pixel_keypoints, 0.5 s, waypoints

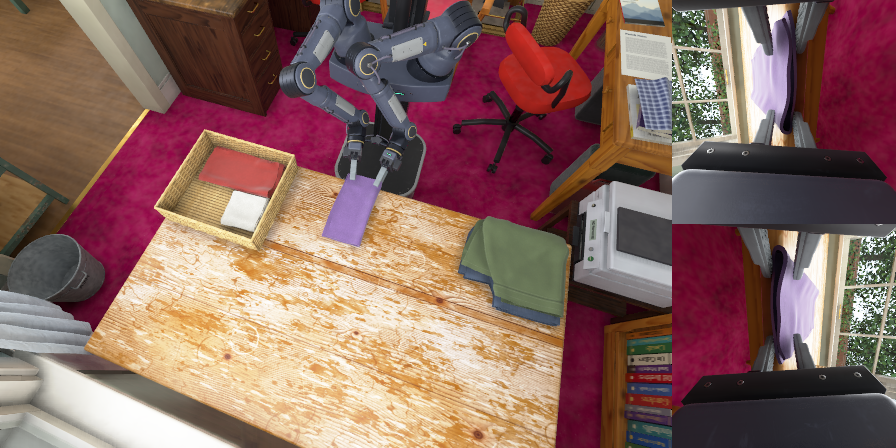R 65 -176 1251, -9 100 -4, -8 -4 -100, 27. L 156 -150 1236, -45 89 3, 23 9 97, 26. Base. Camera 1837, -4 -41 -91

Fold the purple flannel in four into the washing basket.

R518382499516430494516428504 L555396499541440495539437504 B500500500
